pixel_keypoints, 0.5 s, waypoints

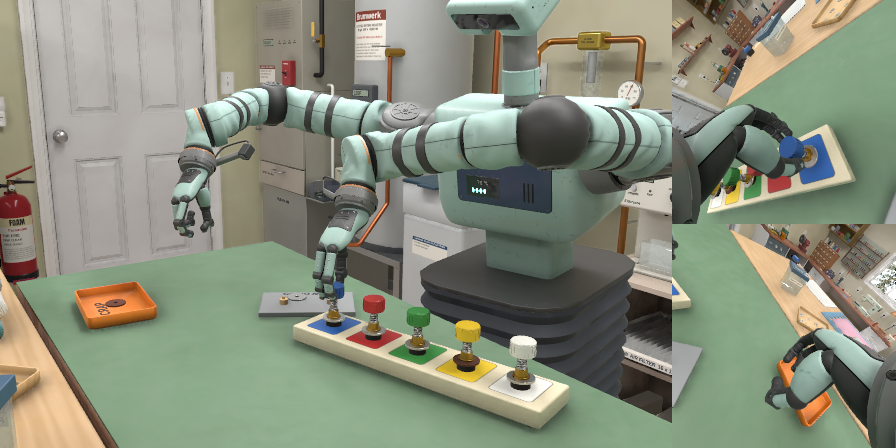R -232 20 1125, 16 98 15, -43 21 -88, 14, tips 14 20 90, 14 58 92, 6 36 62. L -3 92 979, -1 97 24, 37 -22 90, 33, tips 13 -17 104, 20 -62 105, 5 -62 106. Base. Camera 1263, 0 -97 -23

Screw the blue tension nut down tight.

R348411500369512502354520498t500499500i500500500m500500500 L496472500497585497496599502t500498500i500509500m500503499 B500500500
